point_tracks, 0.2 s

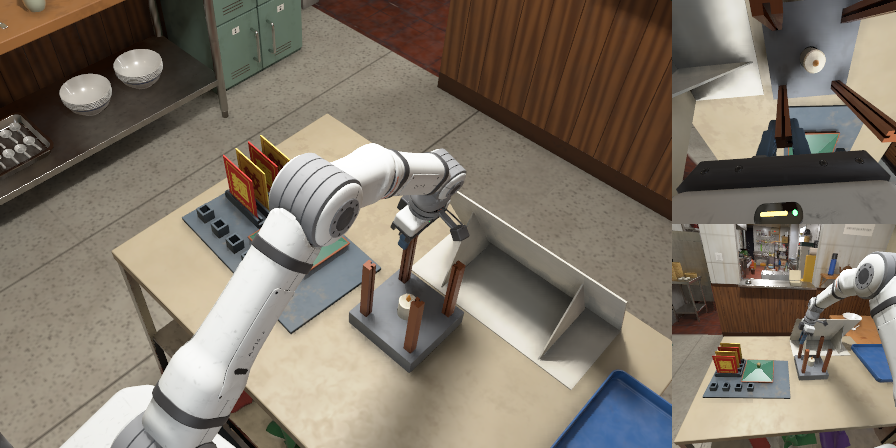R 146 31 1343, -16 52 84, -71 53 -47, 17. Base. Camera 1207, 1 -65 -76
0: (423.6, 205.9, 1.242)
1: (413.4, 233.3, 1.351)
2: (401.2, 243.4, 1.334)
base: (0.000, 0.000, 0.000)

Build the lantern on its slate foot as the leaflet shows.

0: (423.0, 206.2, 1.243)
1: (417.1, 230.6, 1.358)
2: (397.4, 246.9, 1.330)
